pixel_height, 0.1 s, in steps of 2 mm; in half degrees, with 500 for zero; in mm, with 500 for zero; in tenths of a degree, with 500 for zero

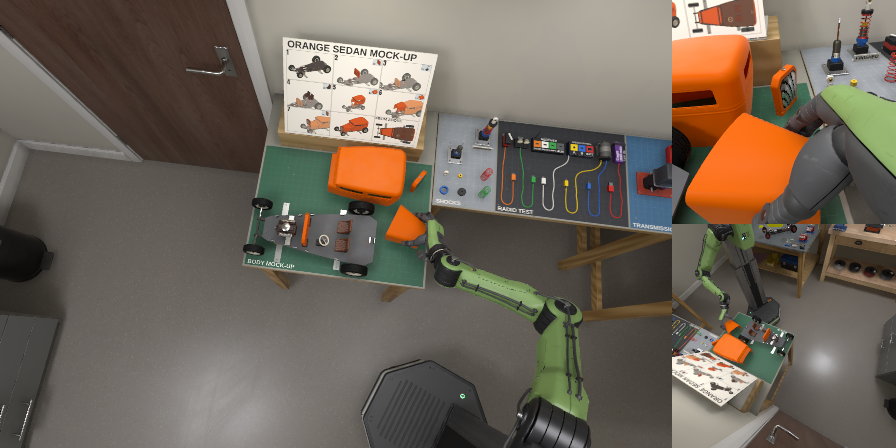R 234 1302 335, -54 79 29, 45 -2 89, 82, tips 15 -2 125, 21 97 127, 4 93 126, -13 91 122. Base. Camera 2220, 0 97 26, 100 0 0

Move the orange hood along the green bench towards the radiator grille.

R411228459500500500503t500498500i500501500m500502500r500503500 B500500500
